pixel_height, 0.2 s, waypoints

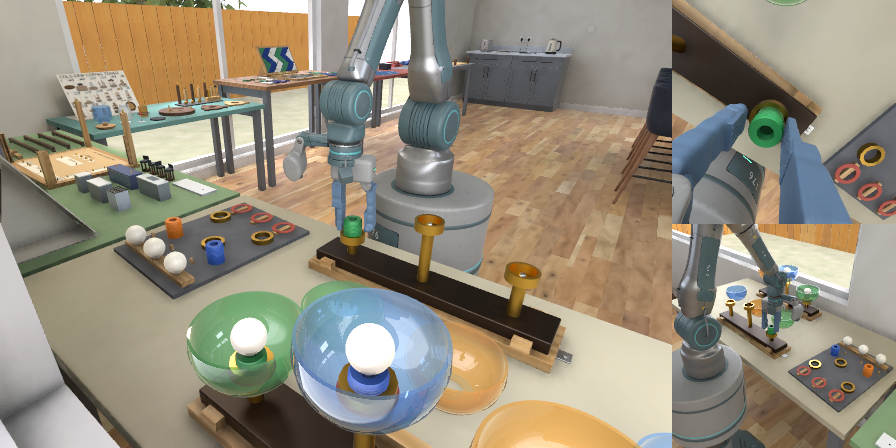R 20 371 761, 0 100 0, -96 0 30, 46. Base. Camera 484, 0 44 90, 100 -1 0

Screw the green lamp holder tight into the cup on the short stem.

R343225113500416501500
